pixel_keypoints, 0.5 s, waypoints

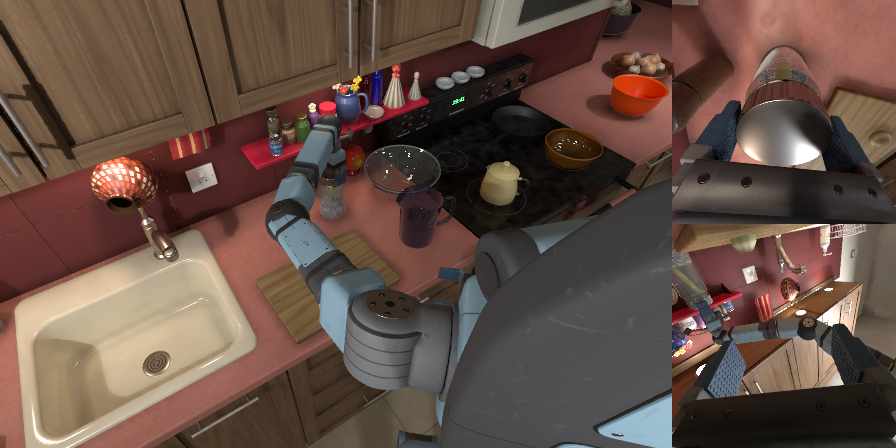R 274 169 1084, -97 -16 20, -25 71 -65, 94. L -16 -163 1347, 3 69 73, 62 56 -55, 85. Camera 1036, -3 -69 -72

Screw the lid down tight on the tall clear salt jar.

R652609499 L492376498503433500485412496
